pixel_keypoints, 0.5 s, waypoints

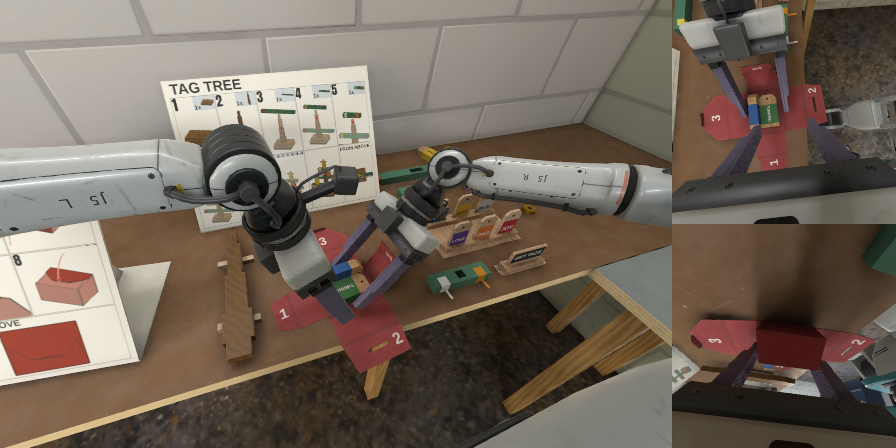R 26 106 528, -59 74 32, 41 62 -67, 86. L -6 104 446, 31 60 74, 40 63 -67, 86. Base. Camera 1245, 0 -73 -68

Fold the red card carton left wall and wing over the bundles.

R551524514498562514523625517 L447552648465656615448583599 B500500500
